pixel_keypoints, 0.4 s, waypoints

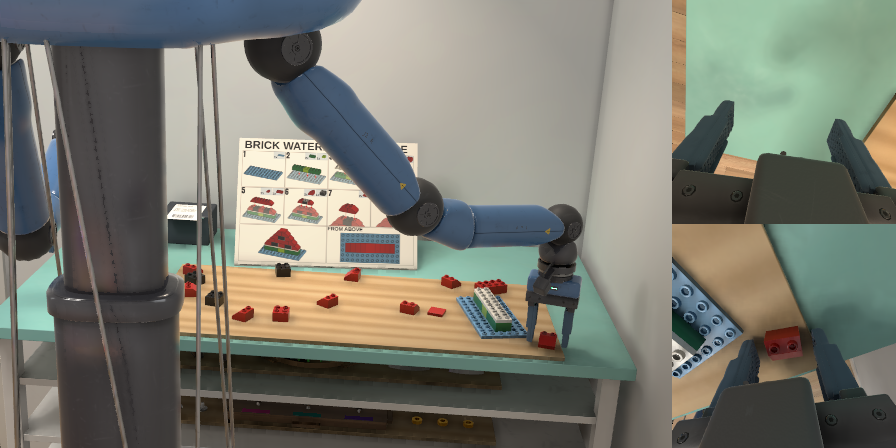R 401 213 1775, -4 95 31, 95 14 -29, 54. L -523 44 1905, -4 95 31, 100 2 5, 94. Base. Camera 767, 4 -95 -31

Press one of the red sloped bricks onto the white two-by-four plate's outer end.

R716578500704664496715667504 L241446500 B500500500
